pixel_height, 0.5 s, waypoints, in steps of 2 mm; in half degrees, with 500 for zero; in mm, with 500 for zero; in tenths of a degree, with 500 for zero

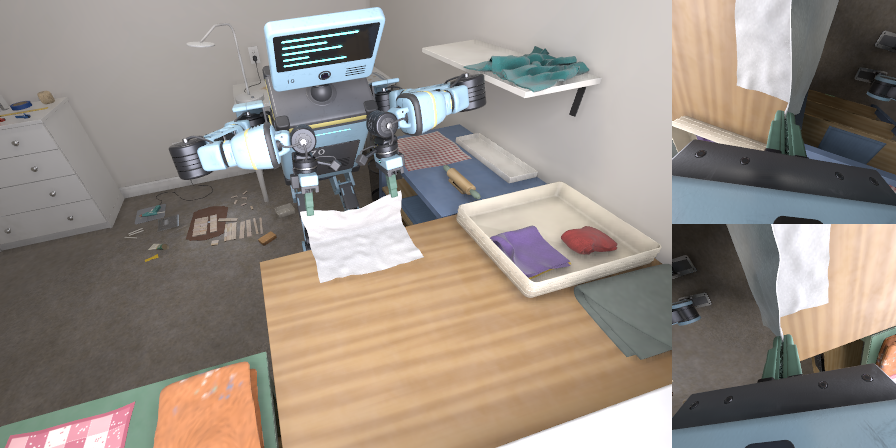R -126 584 792, -3 97 -24, 24 -23 -94, 2. L 125 584 857, 14 97 -20, -23 23 95, 2. Base. Camera 1488, -5 63 78, 100 8 0

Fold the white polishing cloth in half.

R315222445520500505498 L401204444520500505498 B500500500
